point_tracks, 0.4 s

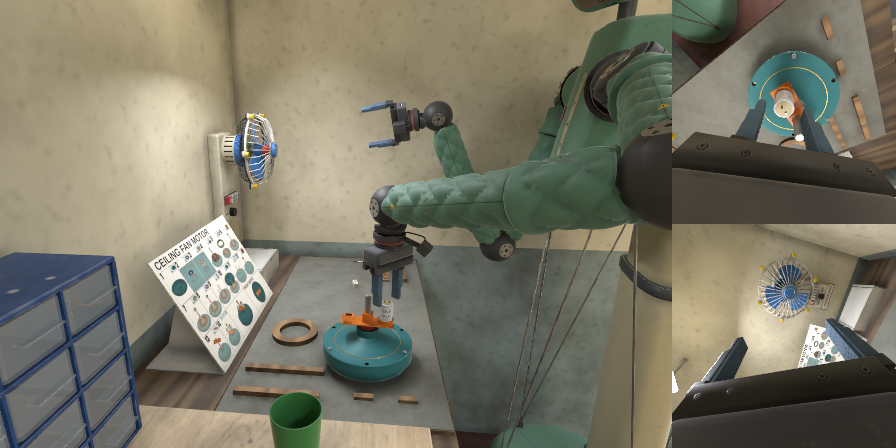R 103 -300 1266, -97 11 23, 23 76 60, 110. L 114 163 909, 0 96 27, -77 17 -61, 49. Base. Camera 1403, 0 -96 -27
0: (407.1, 120.1, 1.238)
1: (364.3, 107.0, 1.226)
2: (371.9, 145.0, 1.305)
10: (388.0, 244.9, 0.877)
11: (374.9, 300.2, 0.888)
12: (396.4, 291.5, 0.931)
base: (0.000, 0.000, 0.000)

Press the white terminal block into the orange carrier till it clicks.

0: (407.2, 120.1, 1.238)
1: (364.4, 107.0, 1.226)
2: (372.0, 145.0, 1.305)
10: (383.7, 230.0, 0.910)
11: (372.3, 284.0, 0.919)
12: (391.0, 275.4, 0.967)
